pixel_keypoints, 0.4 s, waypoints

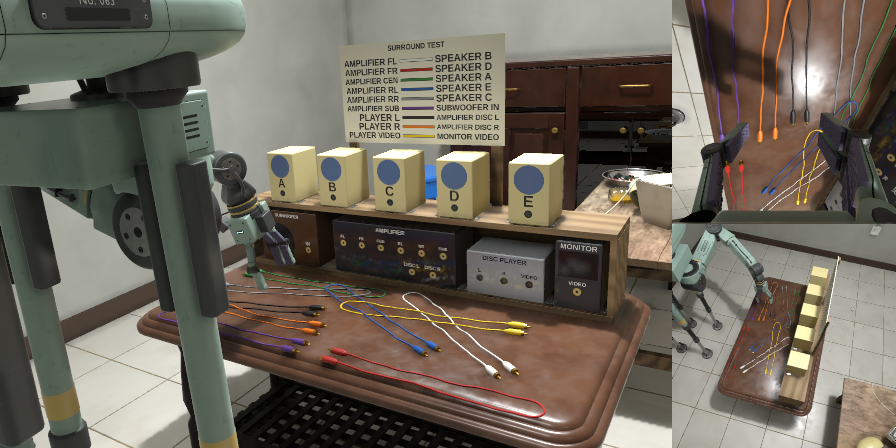R -133 102 1289, 35 87 35, 41 -47 78, 86. Base. Camera 562, -8 -96 -28

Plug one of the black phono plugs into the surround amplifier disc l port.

R455508529463593528476580497 B500500500
